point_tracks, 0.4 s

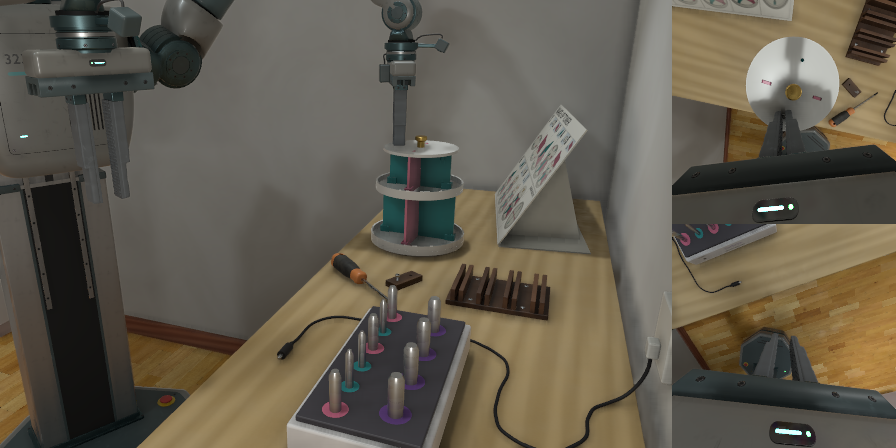R -281 -42 695, 0 95 32, -74 22 -64, 22. L 137 -184 1230, 1 95 32, 0 32 -95, 7. Base. Camera 456, -1 -95 -32
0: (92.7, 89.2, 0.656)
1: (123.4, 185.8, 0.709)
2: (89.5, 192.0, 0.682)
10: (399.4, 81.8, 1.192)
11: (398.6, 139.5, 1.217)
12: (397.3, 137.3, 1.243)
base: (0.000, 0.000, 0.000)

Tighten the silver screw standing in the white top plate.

0: (93.0, 89.1, 0.657)
1: (123.5, 185.7, 0.709)
2: (89.6, 191.9, 0.682)
10: (399.8, 81.5, 1.191)
11: (399.0, 139.9, 1.211)
12: (396.7, 136.3, 1.250)
base: (0.000, 0.000, -0.001)
